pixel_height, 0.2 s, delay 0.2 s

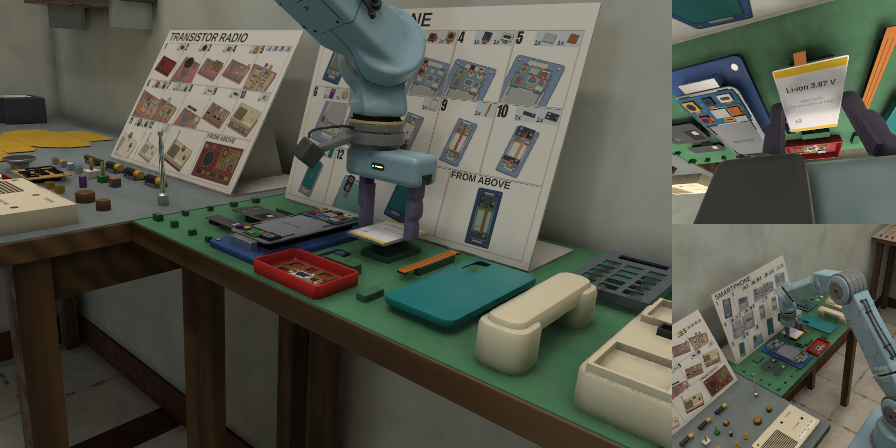R 50 184 670, 0 100 0, 72 0 -69, 57. Camera 222, 1 28 96, 100 -4 0

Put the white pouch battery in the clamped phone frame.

R314196057500500500491
